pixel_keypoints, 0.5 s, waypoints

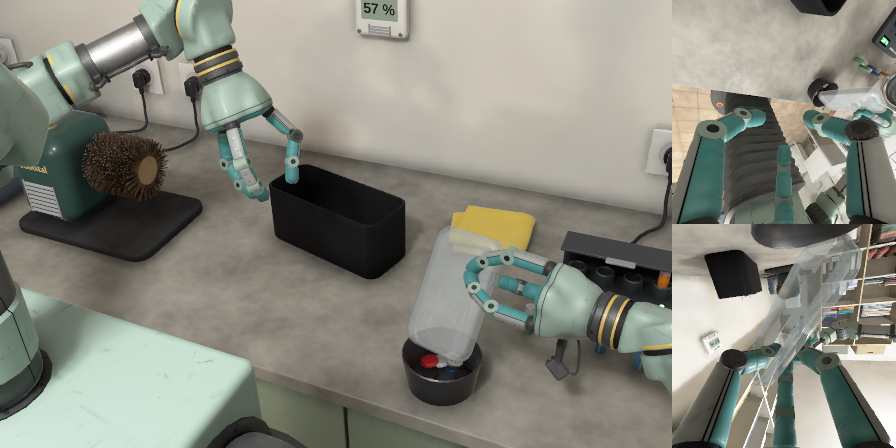R 175 61 909, -79 -27 55, -54 -15 -83, 0, tips 0 -9 145, 5 5 146, -5 5 146. L -91 -53 983, 36 91 21, 88 -41 25, 50, tips 0 33 146, 28 -16 146, -28 -17 146. Camera 725, -6 -83 -55

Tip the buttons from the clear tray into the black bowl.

R716621494634566509613591488t500525483i471480471m529481471 L399336513459442514426468473t500500500i501500500m500500500
